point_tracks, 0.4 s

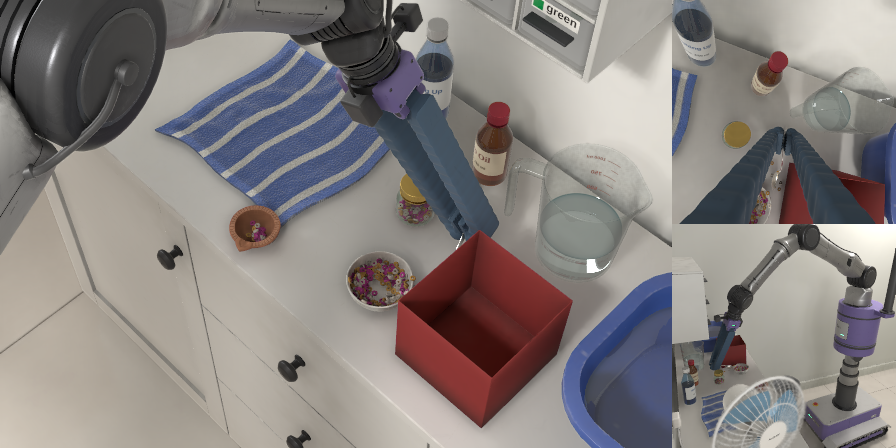R 168 -5 1396, 42 54 73, 71 30 -64, 0. Camera 1191, -1 -59 -81
0: (434.0, 164.2, 1.308)
1: (461.9, 216.9, 1.402)
2: (474.4, 221.7, 1.389)

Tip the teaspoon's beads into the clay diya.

0: (429.6, 161.4, 1.326)
1: (466.0, 221.4, 1.407)
2: (477.4, 225.1, 1.392)
